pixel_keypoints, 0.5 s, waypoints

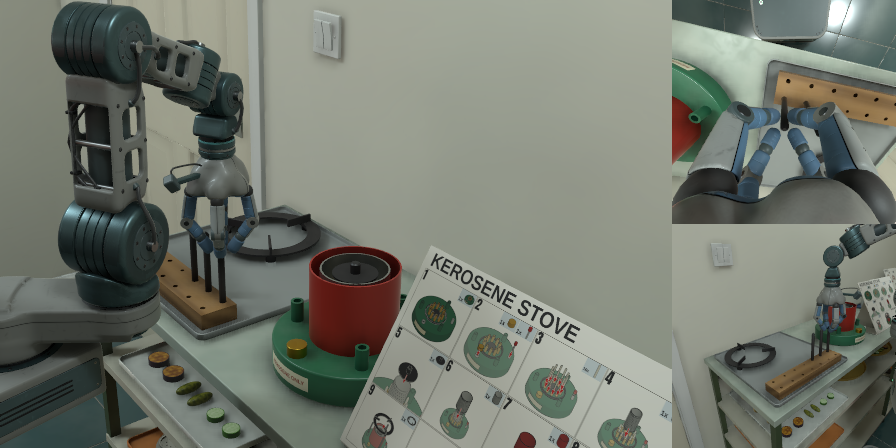R -196 33 1438, -2 92 40, -7 -40 92, 22, tips 0 -20 157, 20 0 158, 0 21 158, -20 0 158. Camera 752, 2 -92 -40

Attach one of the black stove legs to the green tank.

R382428500384531507385523493t500509500i489500500m500491500r511500500
